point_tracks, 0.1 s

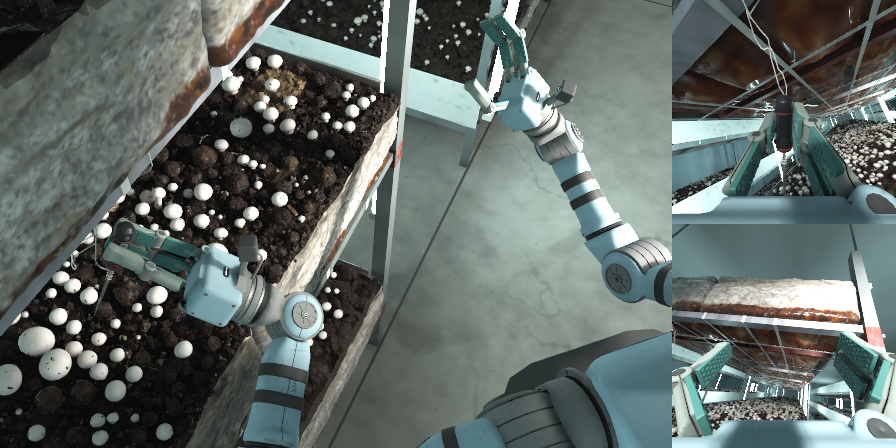R 215 -259 1072, -66 -54 -52, 34 -83 44, 120. L -248 27 842, -84 -41 -36, -5 -60 80, 20. Camera 2116, 0 -61 -79
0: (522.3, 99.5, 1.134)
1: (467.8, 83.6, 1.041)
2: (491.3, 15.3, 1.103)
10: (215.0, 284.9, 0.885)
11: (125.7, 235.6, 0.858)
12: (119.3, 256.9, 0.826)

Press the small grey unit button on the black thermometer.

0: (522.4, 99.5, 1.134)
1: (467.9, 83.6, 1.041)
2: (491.4, 15.3, 1.102)
10: (213.6, 287.8, 0.887)
11: (123.7, 241.2, 0.858)
12: (118.6, 258.4, 0.832)
